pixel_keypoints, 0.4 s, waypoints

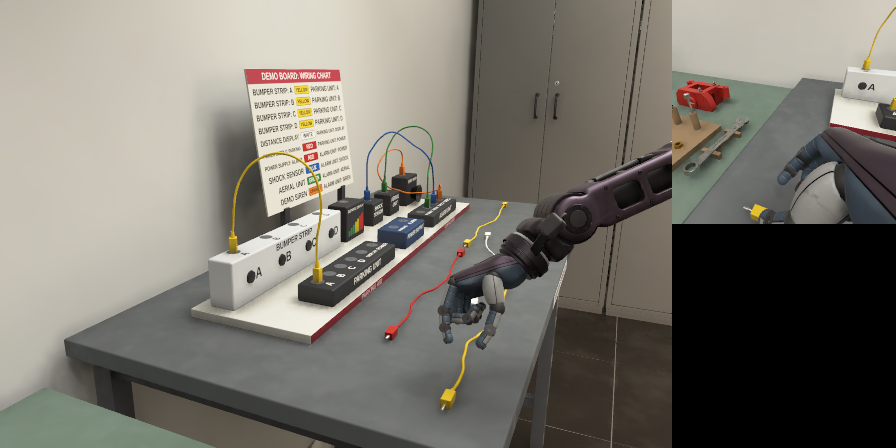R 159 139 694, -25 91 -34, -90 -8 43, 16, tips 13 20 104, 13 59 106, 5 36 62, -8 33 56, -18 32 50. Base. Camera 396, -1 -97 -26

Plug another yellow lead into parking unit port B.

R641571516643709516611700519t500500500i500500500m500500500r500500500l500500500 B500500500
